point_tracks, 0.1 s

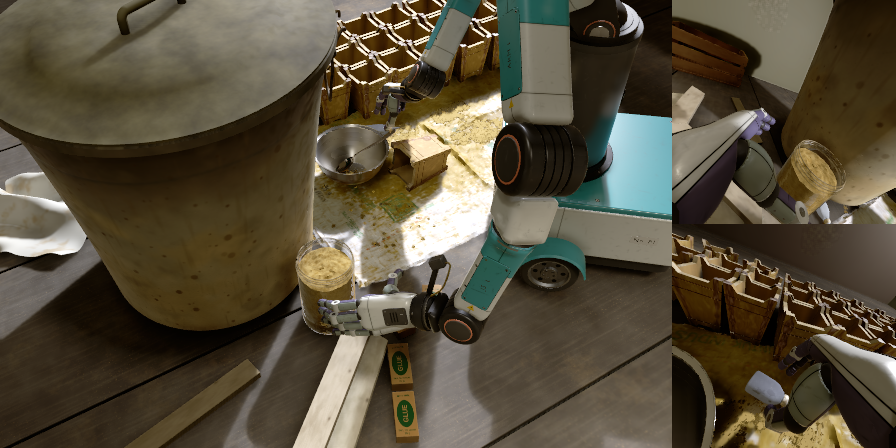R 125 -279 1838, -26 70 66, -22 -71 67, 52, tips 15 13 122, 24 80 123, 6 80 123, -9 31 78, -18 32 70. L 41 115 1272, -37 -29 88, 90 -34 27, 93, tips 15 32 109, 21 -125 104, 4 -126 109, -13 -126 105, -30 -120 82. Camera 1204, -4 -69 -72
0: (397.2, 78.5, 1.759)
1: (386.4, 125.4, 1.814)
2: (379.1, 108.6, 1.862)
3: (0.015, 0.013, 0.122)
4: (0.024, 0.080, 0.123)
5: (0.006, 0.080, 0.123)
6: (-0.009, 0.031, 0.078)
7: (-0.018, 0.032, 0.070)
10: (386.2, 312.9, 1.166)
11: (385.0, 275.2, 1.287)
12: (329.5, 297.9, 1.257)
13: (0.015, 0.032, 0.109)
14: (0.021, -0.125, 0.104)
15: (0.004, -0.126, 0.109)
16: (-0.013, -0.126, 0.105)
17: (-0.030, -0.120, 0.082)

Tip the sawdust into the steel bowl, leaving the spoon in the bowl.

0: (396.2, 80.8, 1.763)
1: (383.1, 126.8, 1.818)
2: (378.2, 110.5, 1.866)
3: (0.015, 0.014, 0.122)
4: (0.023, 0.081, 0.123)
5: (0.007, 0.081, 0.123)
10: (386.2, 313.0, 1.166)
11: (385.1, 275.3, 1.287)
12: (329.5, 298.0, 1.257)
